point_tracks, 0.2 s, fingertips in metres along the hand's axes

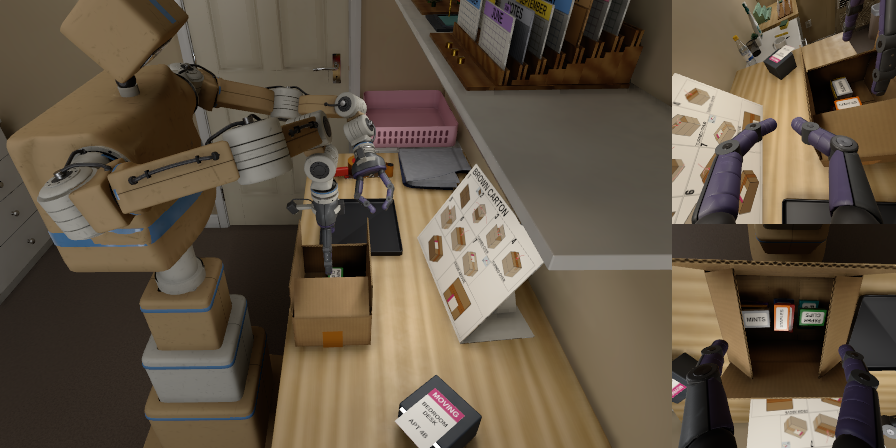R -14 56 1028, 7 78 62, 4 -62 78, 126, tips 0 -74 146, 0 74 147. L 110 -46 1107, 20 92 -35, -94 27 19, 16, tips 0 17 146, 0 -16 147. Base. Camera 872, -2 -80 -60
0: (325.1, 205.9, 0.954)
1: (327.6, 267.6, 0.970)
2: (330.5, 227.2, 1.085)
3 thumb: (0.000, -0.074, 0.146)
4 index: (0.000, 0.074, 0.147)
10: (367.0, 164.9, 1.149)
11: (370.6, 207.2, 1.111)
12: (384.0, 203.2, 1.104)
13 thumb: (0.000, 0.017, 0.146)
14 index: (0.000, -0.016, 0.147)
base: (0.000, 0.000, 0.000)

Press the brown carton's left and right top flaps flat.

0: (325.3, 208.8, 0.966)
1: (328.6, 269.9, 0.979)
2: (330.4, 230.8, 1.096)
4 index: (0.000, 0.073, 0.146)
10: (370.6, 165.8, 1.124)
11: (375.9, 210.0, 1.094)
12: (389.4, 205.6, 1.085)
